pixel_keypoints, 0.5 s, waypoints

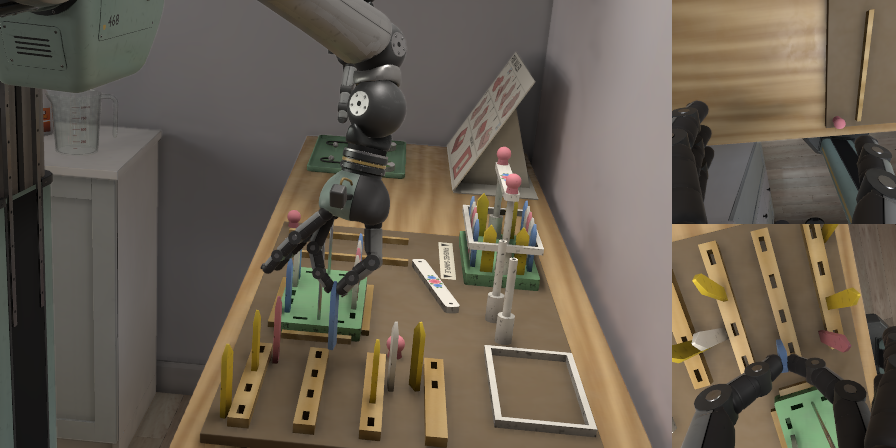R 1 76 1305, -22 97 9, -95 -24 20, 0, tips 0 -9 144, 23 89 139, 0 9 146, -23 90 139. L 31 -228 1938, -6 94 32, -24 30 -92, 126, tips 0 76 145, 23 -74 147, 0 -74 147, -23 -74 147. Base. Camera 631, 7 -95 -32

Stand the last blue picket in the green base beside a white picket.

R535366545522495544512492542t500512494i500489505m500479489r500492504 L519233500506336500523314500 B499500500
